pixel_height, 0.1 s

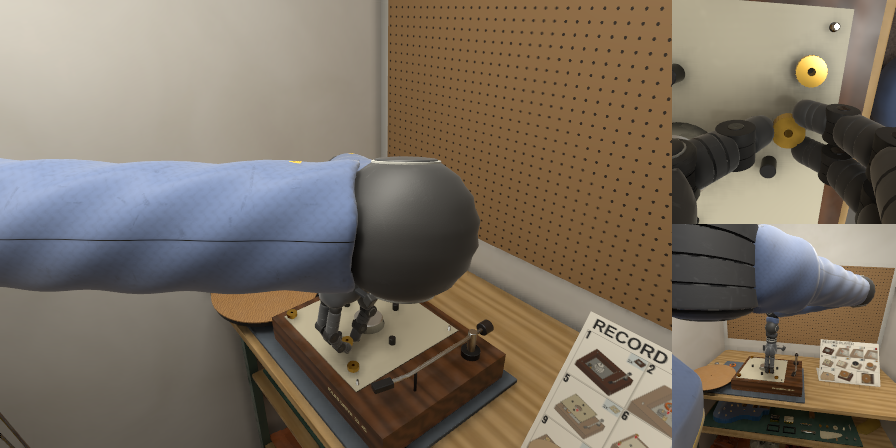R -6 656 733, 1 100 1, -82 1 -58, 12, tips 0 -18 176, 15 16 178, -15 17 178. Base. Camera 796, -2 47 88, 100 5 0

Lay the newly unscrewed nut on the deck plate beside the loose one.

R341342129499501501488t500513494i500491496m500489496 B500500500
